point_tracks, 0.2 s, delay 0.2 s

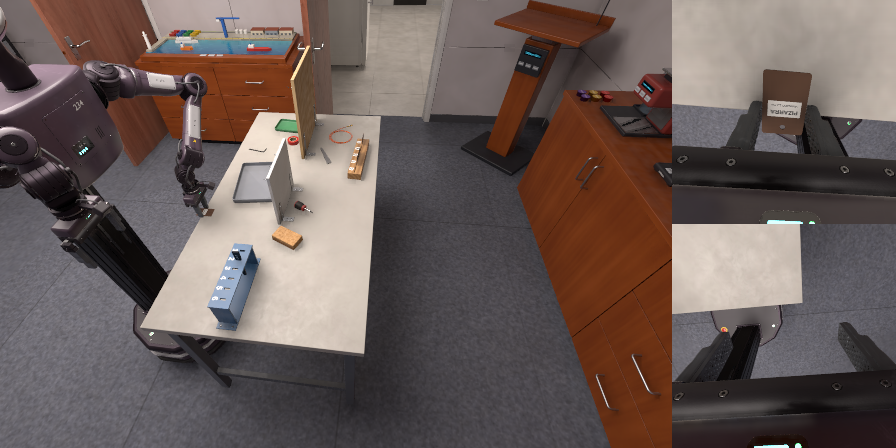R -580 51 808, 3 66 75, -13 74 -66, 110. L -585 -60 1414, 4 67 75, -13 74 -66, 44. Base. Camera 1006, -4 -67 -75
0: (74.2, 210.4, 0.718)
1: (119.4, 224.1, 0.851)
2: (88.4, 264.8, 0.766)
10: (192.1, 189.1, 1.325)
11: (199.2, 214.7, 1.393)
12: (205.0, 204.2, 1.435)
base: (0.000, 0.000, 0.000)

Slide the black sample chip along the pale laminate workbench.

0: (74.3, 210.5, 0.718)
1: (119.5, 224.1, 0.851)
2: (88.6, 264.9, 0.766)
10: (191.9, 189.1, 1.325)
11: (199.1, 214.2, 1.395)
12: (204.5, 204.6, 1.434)
